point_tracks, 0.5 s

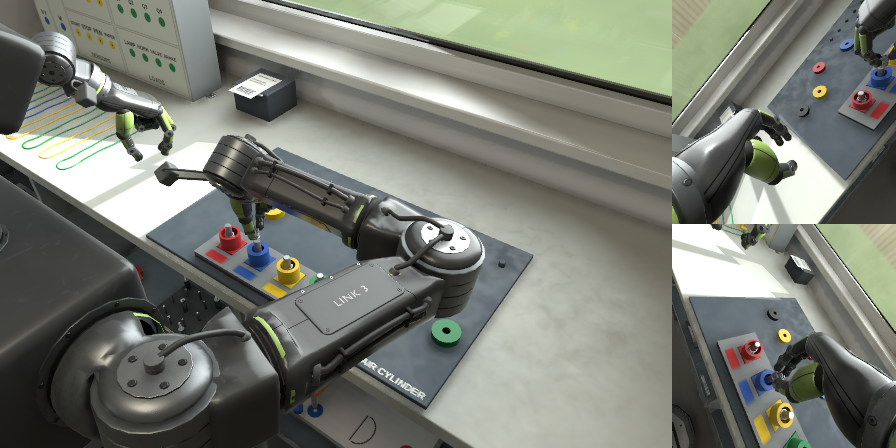R -139 5 932, 2 76 65, 4 -65 76, 8, tips 15 34 124, 24 57 126, 6 57 126, -10 43 56, -22 42 51. L -340 -135 1020, 2 77 64, -84 36 -40, 31, tips 15 -24 124, 24 -70 125, 6 -70 125, -10 -40 66, -21 -39 60. Base. Camera 709, -2 -76 -65
0: (242.9, 166.7, 0.855)
1: (250.9, 231.6, 0.922)
2: (253.4, 220.5, 0.943)
3: (0.015, 0.034, 0.124)
4: (0.024, 0.057, 0.126)
5: (0.006, 0.057, 0.126)
6: (-0.010, 0.043, 0.056)
7: (-0.022, 0.042, 0.051)
10: (133.0, 89.0, 0.943)
11: (135.8, 153.6, 1.009)
12: (162.7, 145.3, 1.030)
13: (0.015, -0.024, 0.124)
14: (0.024, -0.070, 0.125)
15: (0.006, -0.070, 0.125)
16: (-0.010, -0.040, 0.066)
17: (-0.021, -0.039, 0.060)
base: (0.000, 0.000, 0.000)

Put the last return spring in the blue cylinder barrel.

0: (243.5, 168.4, 0.857)
1: (251.9, 231.2, 0.928)
2: (253.7, 223.5, 0.943)
3: (0.016, 0.042, 0.122)
4: (0.023, 0.053, 0.124)
5: (0.006, 0.052, 0.124)
7: (-0.021, 0.041, 0.051)
10: (133.0, 89.0, 0.943)
11: (135.7, 153.6, 1.009)
12: (162.7, 145.2, 1.030)
17: (-0.021, -0.039, 0.059)
